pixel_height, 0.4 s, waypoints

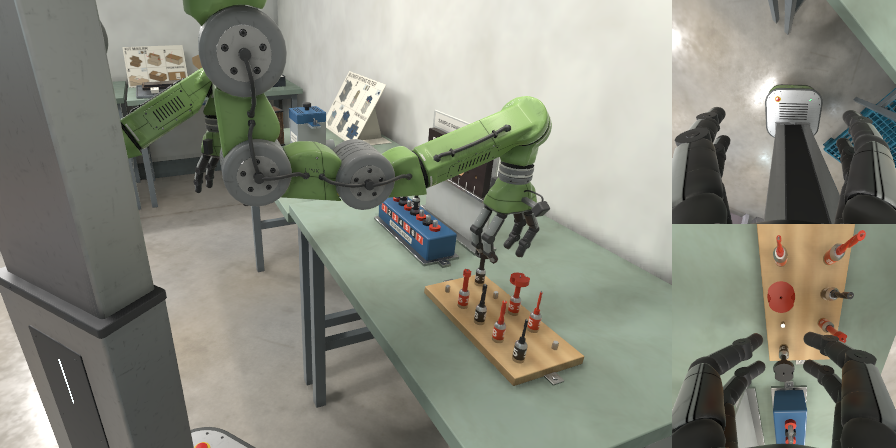R 327 457 812, -1 100 1, -94 0 -35, 45, tips 18 -31 147, 18 30 147, -18 31 147, -18 -31 147. L -256 420 1022, 0 100 0, 86 0 -51, 126, tips 18 74 147, 18 -74 147, -18 -74 147, -18 74 147. Base. Camera 588, 0 44 90, 100 0 0

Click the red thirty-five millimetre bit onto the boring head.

R529269128499500500501i500500500m500500500r500500500 L226190167 B500500500
